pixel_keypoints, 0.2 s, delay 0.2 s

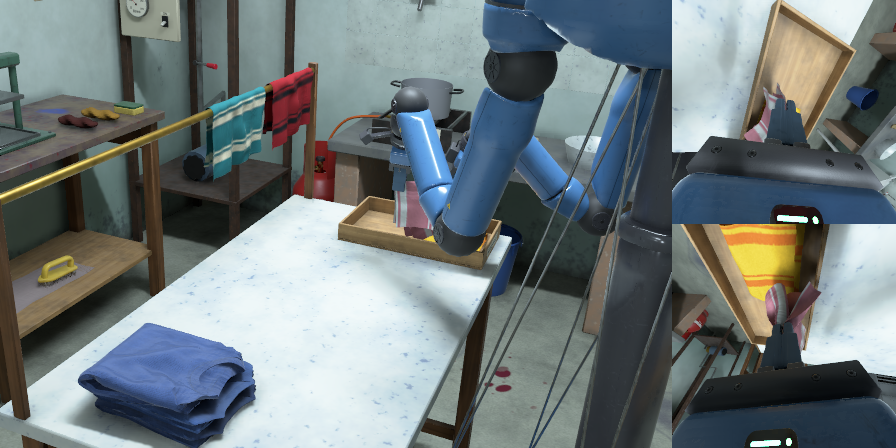R 262 -78 1728, -32 69 65, -29 58 -76, 3. L 148 -93 1745, -4 73 68, 22 -66 72, 2. Base. Camera 759, 5 -92 -39

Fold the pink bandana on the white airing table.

R633390499611445497610451500 L566378499562437497560443500 B495517607
